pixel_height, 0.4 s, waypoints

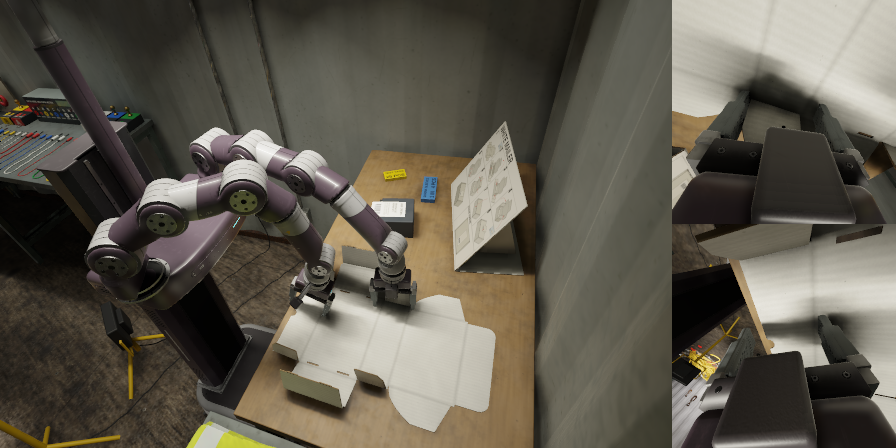R -193 896 650, -30 94 12, 88 33 -34, 92. L 46 913 646, 0 100 0, -98 0 18, 94. Base. Camera 928, -9 67 73, 99 13 0

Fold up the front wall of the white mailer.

R309306015487500469502 L392302010500500501501
